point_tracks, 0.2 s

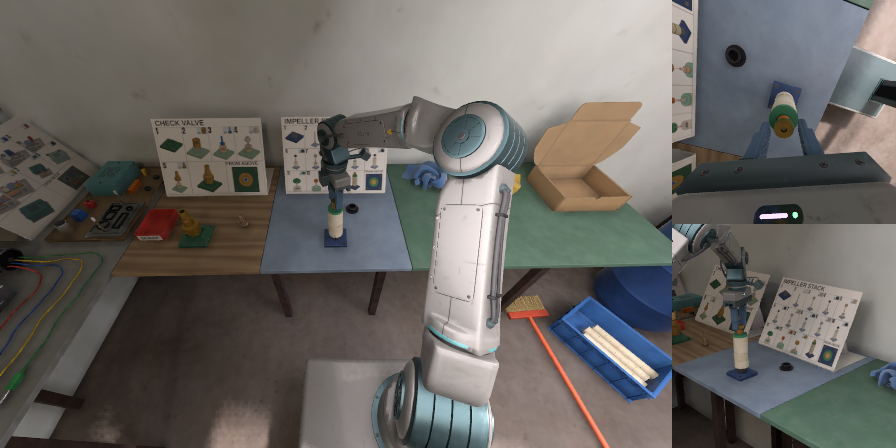R -2 -73 794, 0 67 74, 39 68 -62, 39. Camera 1525, 0 -67 -74
0: (334.1, 166.8, 0.705)
1: (330.8, 193.4, 0.812)
2: (338.2, 205.4, 0.775)

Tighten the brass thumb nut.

0: (334.6, 166.9, 0.705)
1: (327.6, 195.1, 0.807)
2: (342.1, 203.6, 0.781)
